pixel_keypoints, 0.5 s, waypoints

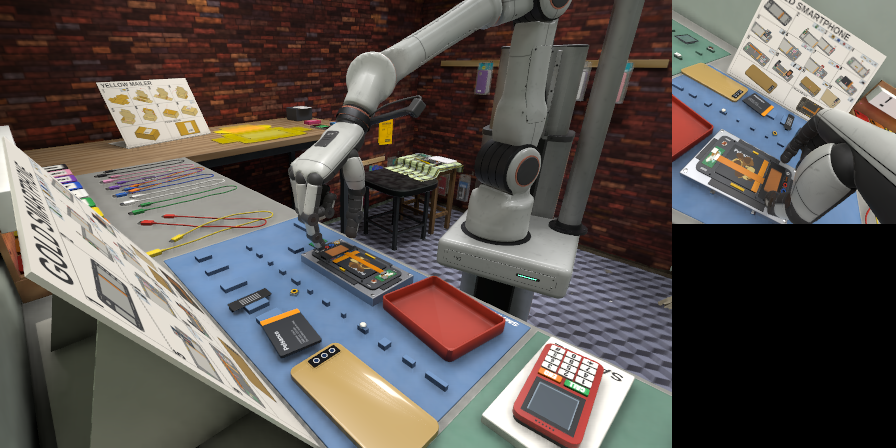R -1 18 657, 9 94 32, -77 27 -58, 31, tips 21 30 177, 21 103 178, 9 62 105, -14 57 94, -31 55 85. Base. Camera 344, -1 -91 -41

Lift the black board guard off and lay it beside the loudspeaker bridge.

R492428511508520508488531513t500500500i500500500m500500500r500500500l500500500 B500500500
